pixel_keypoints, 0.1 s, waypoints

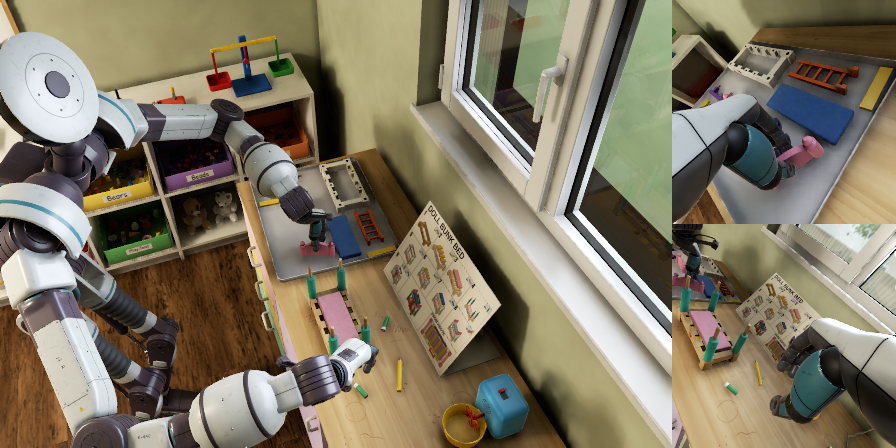R 44 354 1461, 14 60 79, 61 -68 41, 40, tips 22 28 153, 33 88 154, 9 88 154. L -64 65 2045, 3 84 55, -21 54 -81, 6, tips 23 -43 153, 33 -71 154, 12 -68 155. Base. Camera 1564, -5 -70 -71

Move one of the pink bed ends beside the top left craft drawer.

R511690500509740499526707501t501500500i500500500m500500500 L476491496480539498480535494t500468487i498514494m495519490 B500499500
